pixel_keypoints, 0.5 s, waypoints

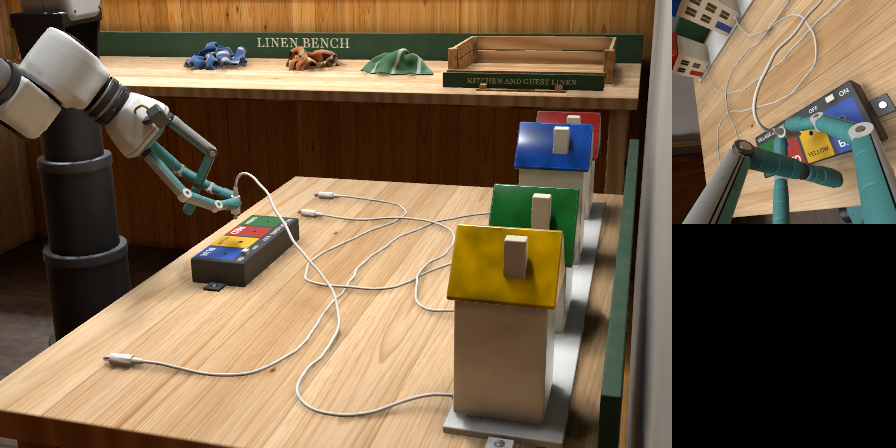R -141 -36 1263, 71 56 42, -67 73 16, 37, tips 0 53 154, 10 2 197, -10 2 197. Base. Camera 446, -3 -95 -30

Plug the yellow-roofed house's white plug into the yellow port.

R334409523414461515391503513t500500500i482497493m518497493 B500500500
